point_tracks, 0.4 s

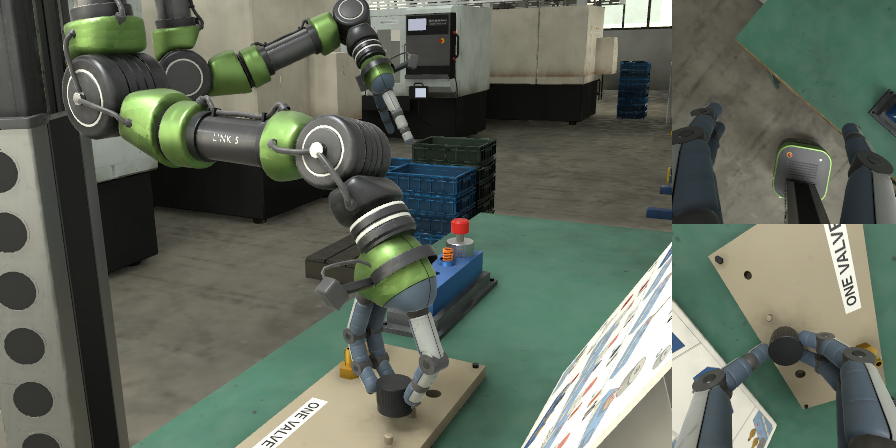R 60 159 683, 4 97 26, -63 -18 75, 29, tips 0 -23 145, 12 24 147, -12 23 147. L 127 -184 1342, 40 86 31, 9 30 -95, 126, tips 0 75 145, 12 -74 147, -12 -74 147. Base. Camera 397, -3 -96 -26
0: (393.7, 268.1, 0.652)
1: (413.0, 390.7, 0.664)
2: (378.6, 373.3, 0.701)
3: (0.000, -0.023, 0.145)
4: (0.012, 0.024, 0.147)
5: (-0.012, 0.023, 0.147)
10: (376.6, 72.8, 1.305)
11: (406.8, 136.2, 1.272)
12: (393.3, 123.6, 1.411)
13: (0.000, 0.075, 0.145)
14: (0.012, -0.074, 0.147)
15: (-0.012, -0.074, 0.147)
base: (0.000, 0.000, 0.000)

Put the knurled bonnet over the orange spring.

0: (407.4, 194.4, 0.699)
1: (422.1, 307.3, 0.719)
2: (394.9, 300.6, 0.740)
3: (0.000, -0.013, 0.142)
4: (0.012, 0.015, 0.145)
5: (-0.012, 0.013, 0.145)
10: (376.5, 72.8, 1.305)
11: (406.8, 136.2, 1.273)
12: (393.3, 123.6, 1.411)
